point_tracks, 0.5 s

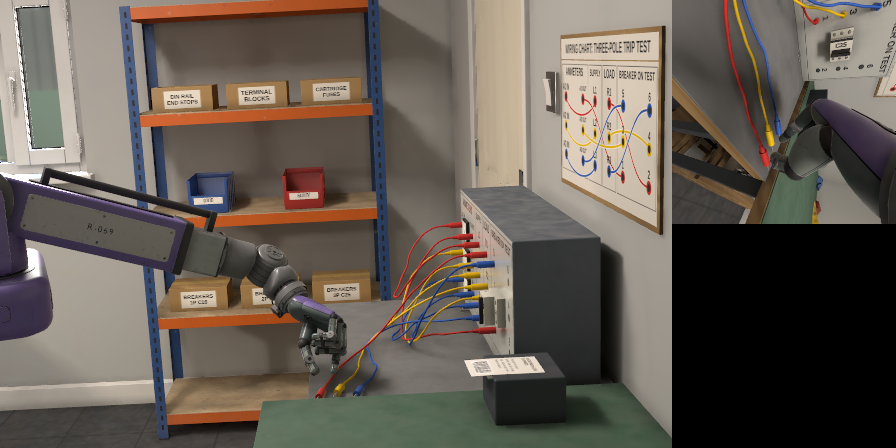R -20 258 1641, 0 86 -50, 100 -3 -4, 5, tips 15 31 122, 15 64 123, 6 36 87, -9 32 78, -18 32 70. Base. Camera 1391, -5 -98 -18
0: (324.2, 305.8, 1.701)
1: (317.2, 366.7, 1.641)
2: (330.9, 366.5, 1.640)
3: (0.015, 0.031, 0.122)
4: (0.015, 0.064, 0.123)
5: (0.006, 0.036, 0.087)
6: (-0.009, 0.032, 0.078)
7: (-0.018, 0.032, 0.070)
base: (0.000, 0.000, 0.000)

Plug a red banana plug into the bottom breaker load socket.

0: (321.4, 308.3, 1.705)
1: (315.0, 368.6, 1.642)
2: (328.6, 368.3, 1.642)
4: (0.015, 0.065, 0.123)
6: (-0.009, 0.031, 0.078)
